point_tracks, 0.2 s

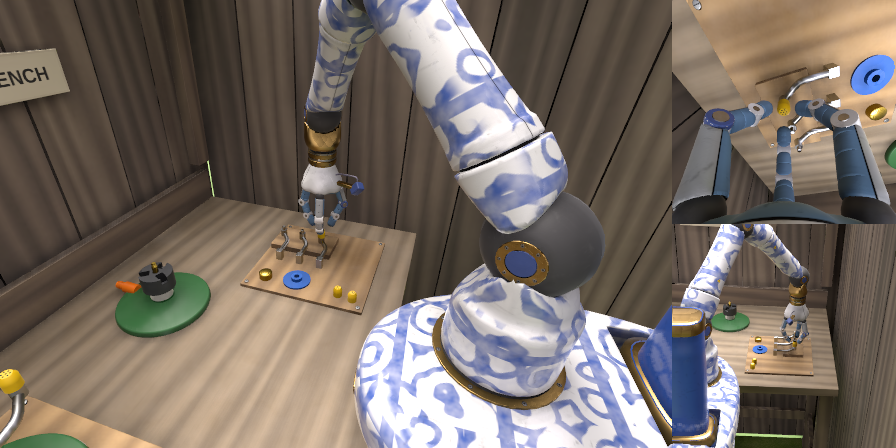R -34 -2 828, -3 85 52, -90 20 -38, 31, tips 0 -24 147, 20 11 147, -20 12 146. Base. Camera 506, 3 -85 -52
0: (321.1, 174.3, 0.766)
1: (330.4, 219.9, 0.838)
2: (310.3, 224.3, 0.819)
3: (0.000, -0.024, 0.147)
4: (0.020, 0.011, 0.147)
5: (-0.020, 0.012, 0.146)
base: (0.000, 0.000, 0.000)

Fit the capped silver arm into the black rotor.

0: (321.0, 179.9, 0.773)
1: (328.4, 225.1, 0.843)
2: (312.3, 228.7, 0.828)
3: (0.000, -0.019, 0.147)
4: (0.015, 0.008, 0.147)
5: (-0.016, 0.009, 0.146)
